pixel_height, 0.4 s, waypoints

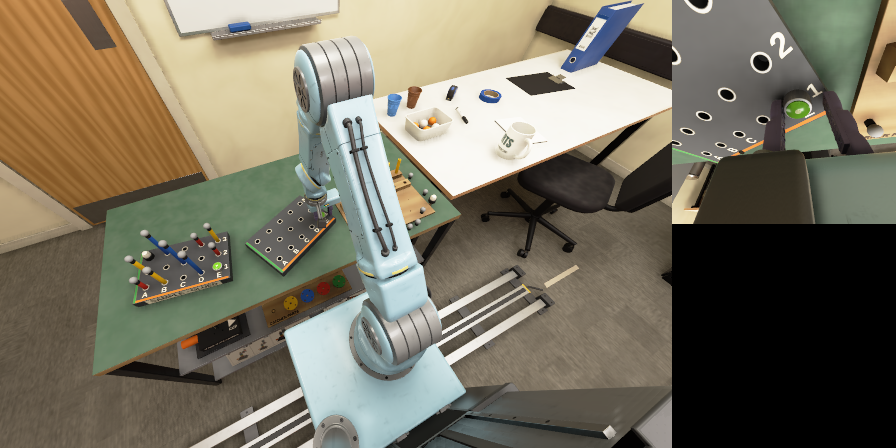R -61 655 499, 0 100 1, 90 0 44, 39. Camera 698, 0 81 58, 100 0 0

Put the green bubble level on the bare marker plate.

R317215046499501500500
